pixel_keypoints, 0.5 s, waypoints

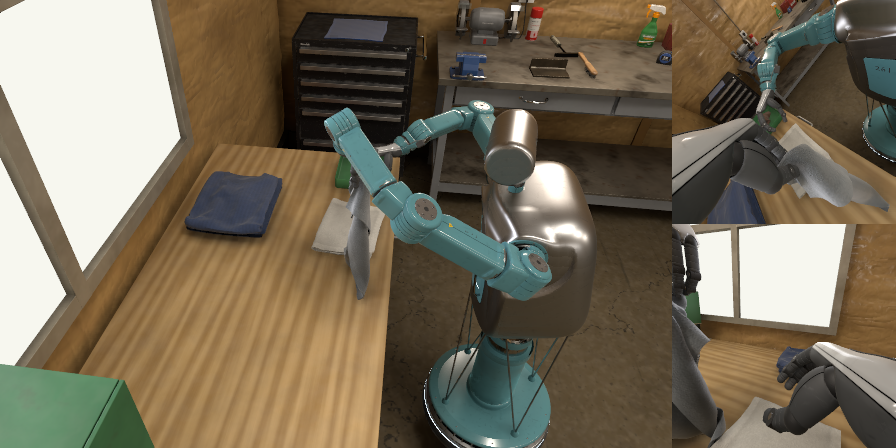R 116 -144 1654, -31 95 0, -95 -31 -2, 39, tips 15 20 124, 21 74 125, 4 74 125. L 52 -113 1398, -7 85 53, -34 48 -81, 0, tips 21 -42 123, 20 -58 126, 4 -51 123. Base. Camera 1979, 1 -77 -64

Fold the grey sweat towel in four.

R546380500542435500527429500t500500500i500500500m500500500 L528373510516436501520435500t499467481i500528486m500508496
